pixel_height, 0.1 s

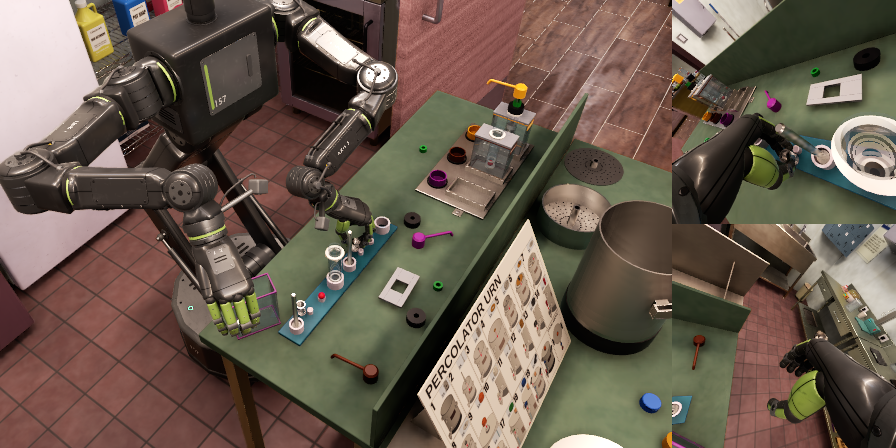R -162 802 566, 0 100 0, 47 -1 -88, 50, tips 15 14 124, 21 79 125, 4 80 125, -12 80 122, -27 82 109. L 36 1029 916, 1 100 1, -98 1 -17, 14, tips 15 -33 124, 24 -63 126, 6 -62 125, -9 -40 58, -21 -40 53. Base. Camera 1066, -1 73 69, 100 1 0

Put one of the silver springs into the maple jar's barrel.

R241308264500500500501t500501500i500500500m500500500r500501500l500500500 L355234057500500500486t500493498i499507498m500505498r499499499l500499499 B500500500
